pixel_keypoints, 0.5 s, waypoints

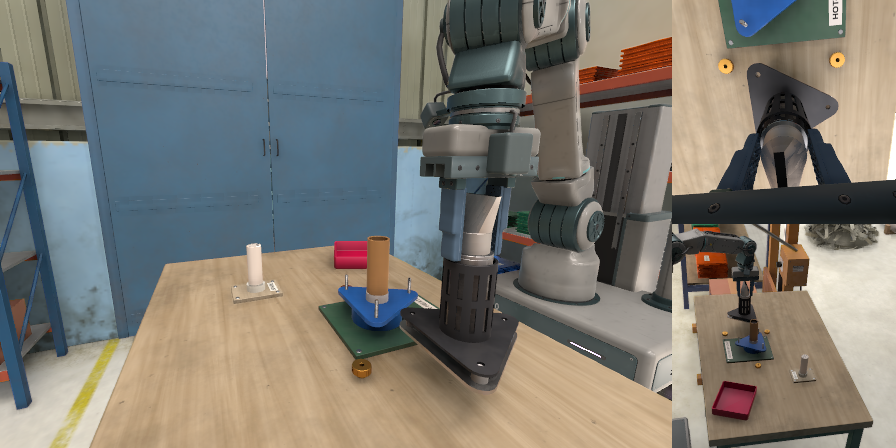R 146 23 336, 0 98 20, 93 -7 36, 44. Camera 270, 0 -98 -20

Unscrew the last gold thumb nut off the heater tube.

R640425532613594539648584522
